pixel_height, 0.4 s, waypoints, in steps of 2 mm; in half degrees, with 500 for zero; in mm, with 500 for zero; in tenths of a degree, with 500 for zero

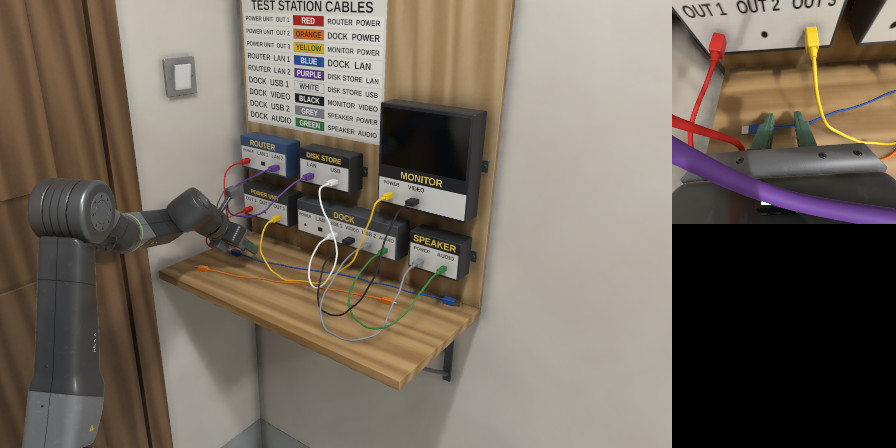R -219 593 1319, 43 68 59, 81 0 -59, 28. Base. Camera 1426, 0 37 93, 100 0 0

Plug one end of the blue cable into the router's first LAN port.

R246244419499468500500 B500500500
